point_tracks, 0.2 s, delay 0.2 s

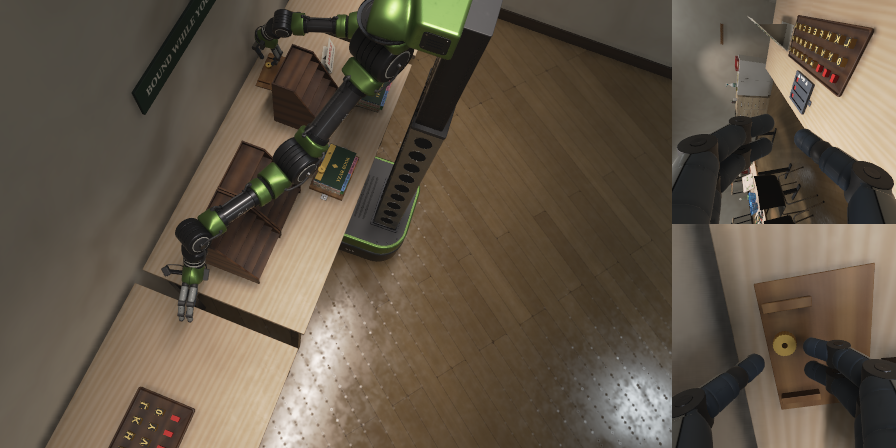R -271 -659 2004, -7 35 93, 94 35 -6, 34, tips 0 -26 145, 12 25 146, -12 25 147. L -411 251 1396, -15 99 2, -8 -3 100, 18, tips 0 18 146, 12 -17 147, -12 -17 147. Base. Camera 1723, 7 -35 -94
0: (265.2, 36.3, 1.892)
1: (260.7, 55.0, 2.005)
2: (273.2, 59.4, 2.002)
3: (0.000, -0.026, 0.145)
4: (0.012, 0.025, 0.146)
5: (-0.012, 0.025, 0.147)
10: (192.7, 270.7, 1.393)
11: (188.1, 312.1, 1.415)
12: (185.2, 314.9, 1.377)
13: (0.000, 0.018, 0.146)
14: (0.012, -0.017, 0.147)
15: (-0.012, -0.017, 0.147)
base: (0.000, 0.000, 0.000)

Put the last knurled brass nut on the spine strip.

0: (265.7, 41.5, 1.919)
1: (261.2, 59.7, 2.032)
2: (273.5, 64.1, 2.029)
3: (0.000, -0.025, 0.145)
10: (192.8, 270.7, 1.393)
11: (188.2, 312.0, 1.415)
12: (185.3, 314.9, 1.377)
